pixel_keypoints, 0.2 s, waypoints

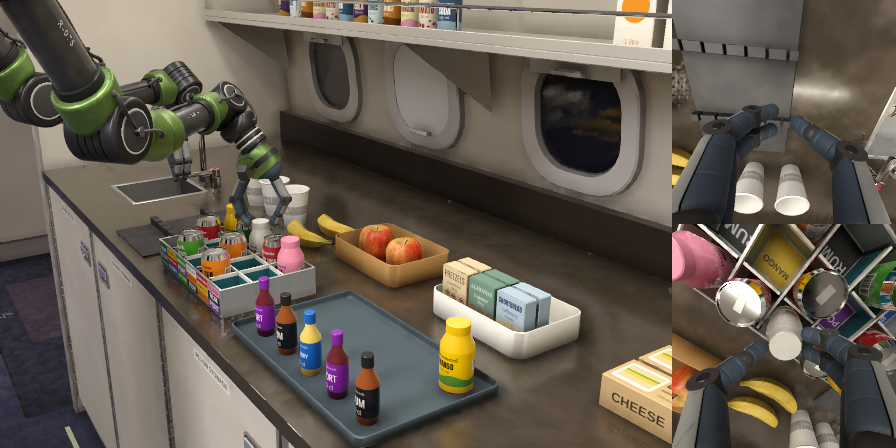R -151 -11 1471, 0 95 32, -97 -7 21, 36, tips 0 -27 145, 12 26 146, -12 27 146. L -382 -123 1768, 1 95 32, -52 -27 81, 12, tips 0 15 145, 12 -14 147, -12 -14 146. Base. Camera 579, -1 -95 -32

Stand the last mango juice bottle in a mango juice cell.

R428388483444478483415474484t500499500i500502500m500502500 L338350500339420502344425498t500500500i500500500m500500500 B500500500
